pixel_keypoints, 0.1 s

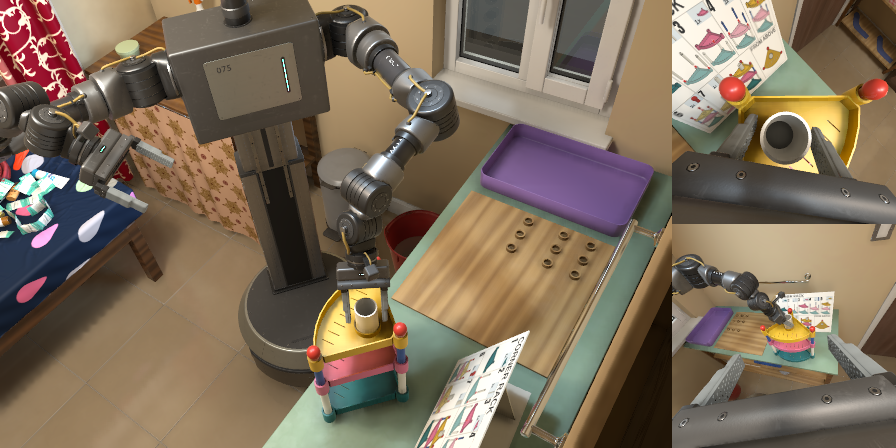R -345 -78 1149, 87 44 20, -23 74 -63, 110. L 66 199 1318, 8 95 29, -100 7 7, 68. Base. Camera 1444, -10 -66 -75

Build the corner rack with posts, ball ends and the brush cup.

R259394500 L525554496508633496549629496 B500500500
